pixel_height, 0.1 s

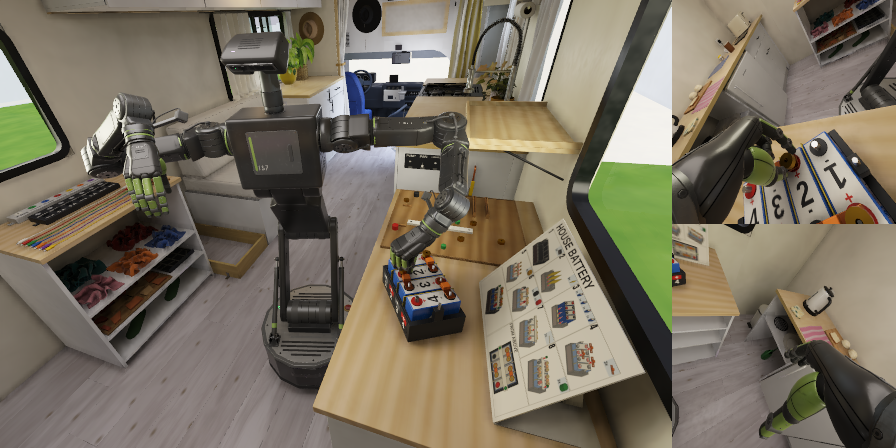R -446 344 658, -1 100 0, 33 0 -95, 96, tips 15 -12 123, 21 106 124, 4 106 125, -13 107 122, -28 104 102. L 151 590 638, 0 100 -1, 99 0 16, 2, tips 1 -34 124, 28 -58 126, 6 -45 69, -10 -42 61, -21 -41 56. Base. Camera 726, -4 56 83, 100 7 0

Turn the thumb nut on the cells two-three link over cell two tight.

R164198382500500500500t500500500 L403267134500500500503t498503500i501497500m500500499r500500500l501500499 B500500500
